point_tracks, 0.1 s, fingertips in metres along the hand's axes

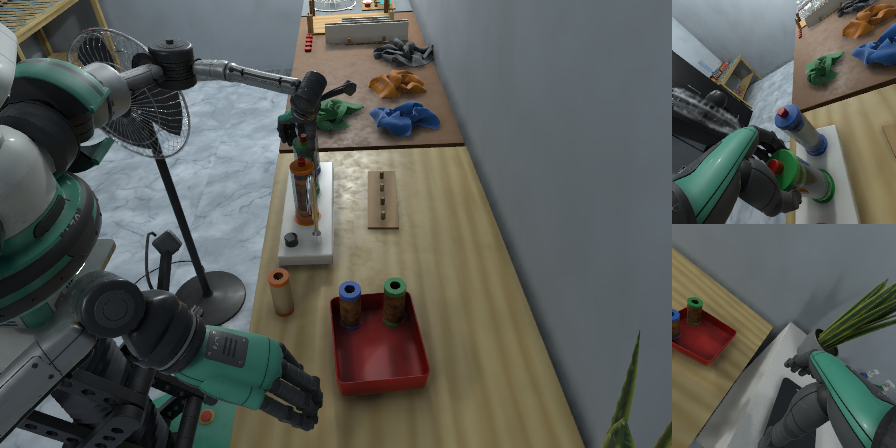R -87 200 538, 4 75 66, 100 -3 -3, 96, tips 15 -12 123, 21 106 124, 4 106 125, -13 107 122, -28 104 102. L -77 -196 1163, 4 74 67, 44 58 -68, 54, tips 15 -13 125, 21 -81 126, 4 -82 125, -13 -79 122, -28 -80 109. Base. Camera 806, -4 -75 -66
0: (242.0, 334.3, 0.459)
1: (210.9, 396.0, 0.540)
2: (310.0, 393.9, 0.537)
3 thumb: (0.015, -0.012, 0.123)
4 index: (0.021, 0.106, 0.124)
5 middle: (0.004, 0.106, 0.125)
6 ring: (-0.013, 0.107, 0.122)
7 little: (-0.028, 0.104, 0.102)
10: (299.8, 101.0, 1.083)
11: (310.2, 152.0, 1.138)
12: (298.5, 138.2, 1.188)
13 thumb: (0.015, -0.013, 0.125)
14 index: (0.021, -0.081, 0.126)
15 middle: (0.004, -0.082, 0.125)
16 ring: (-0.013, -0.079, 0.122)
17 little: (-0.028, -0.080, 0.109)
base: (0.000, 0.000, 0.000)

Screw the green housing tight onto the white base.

0: (240.9, 334.2, 0.459)
1: (210.0, 395.9, 0.540)
2: (309.1, 393.8, 0.536)
10: (299.9, 101.3, 1.083)
11: (308.4, 150.4, 1.144)
12: (299.5, 140.2, 1.181)
13 thumb: (0.019, -0.060, 0.108)
14 index: (0.020, -0.054, 0.119)
15 middle: (0.004, -0.068, 0.122)
16 ring: (-0.013, -0.078, 0.122)
17 little: (-0.028, -0.079, 0.109)
base: (0.000, 0.000, -0.001)
